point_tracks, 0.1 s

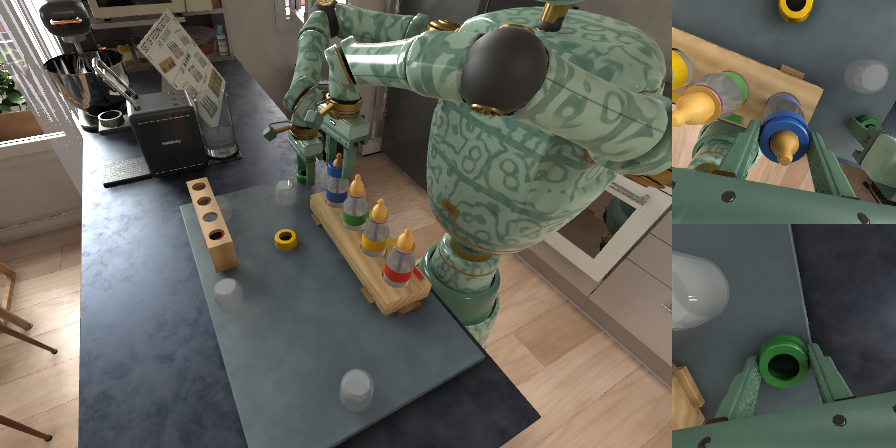R -80 -131 922, -3 73 69, -46 -62 64, 48. L 6 -125 744, -7 74 67, -58 -57 58, 47. Base. Camera 572, 3 -72 -69
0: (303.6, 133.7, 0.840)
1: (310.4, 181.0, 0.901)
2: (300.1, 167.6, 0.944)
10: (342.5, 112.0, 0.664)
11: (328.7, 157.9, 0.763)
12: (347.0, 172.7, 0.725)
base: (0.000, 0.000, 0.000)

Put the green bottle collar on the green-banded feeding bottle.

0: (303.6, 133.7, 0.840)
1: (309.5, 179.8, 0.904)
2: (301.0, 168.7, 0.940)
10: (339.8, 115.2, 0.664)
11: (330.3, 161.1, 0.763)
12: (345.4, 173.4, 0.730)
